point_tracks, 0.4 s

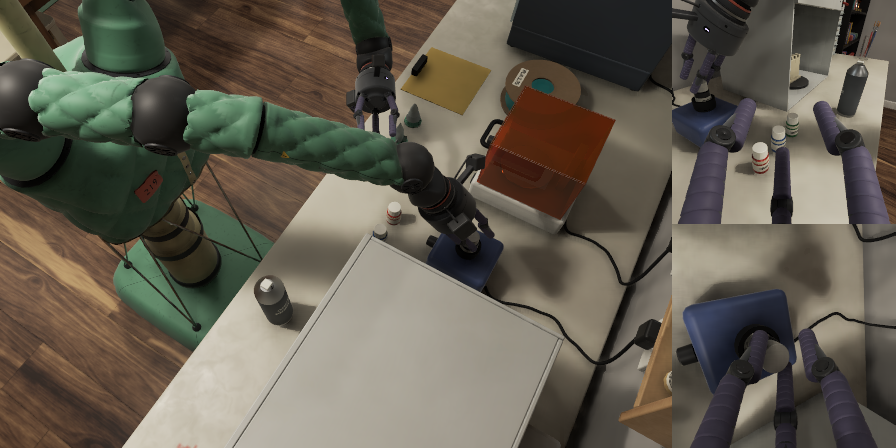R 257 21 913, 61 43 67, 79 -21 -58, 31. L 80 -172 984, -1 88 -47, -89 -23 -40, 56. Camera 1715, -5 -48 -88
0: (445.5, 204.4, 0.833)
1: (462.6, 237.2, 0.928)
2: (489.3, 231.5, 0.899)
10: (374.4, 89.5, 1.041)
11: (359.0, 129.9, 0.969)
12: (392.0, 141.3, 0.999)

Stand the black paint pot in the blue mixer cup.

0: (445.1, 204.6, 0.834)
1: (457.7, 238.3, 0.934)
2: (494.1, 230.6, 0.894)
10: (374.4, 89.5, 1.041)
11: (359.0, 129.9, 0.969)
12: (392.1, 141.3, 0.999)
